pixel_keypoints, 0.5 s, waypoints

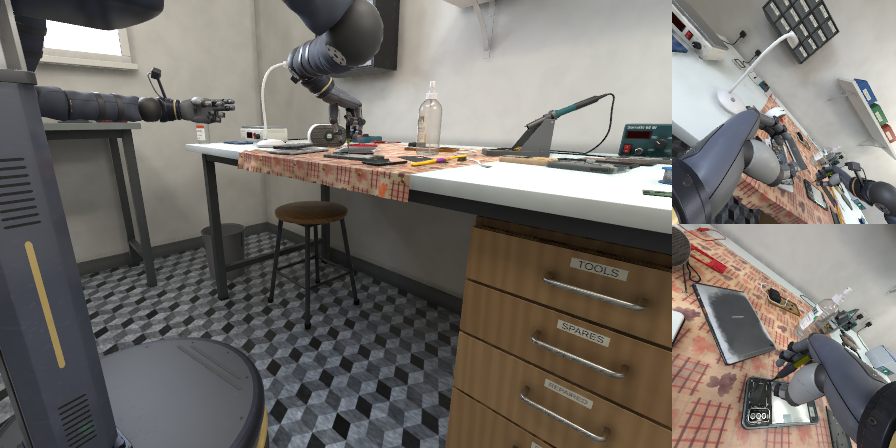R 32 -245 945, 14 91 39, 87 -30 38, 22, tips 15 28 125, 24 66 125, 6 65 125, -10 40 66, -21 39 59. L -338 -366 1042, 95 9 -31, -33 28 -90, 35, tips 15 -22 124, 24 -72 125, 6 -72 125, -10 -40 66, -22 -39 59. Base. Camera 856, 0 -96 -29

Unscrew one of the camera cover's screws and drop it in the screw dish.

R504305510503375509518371495t500500500i500500500m500500500r500500500l500500500 L358322501385320505395321497t500500500i500500500m500500500r500500500l500500499 B500500500
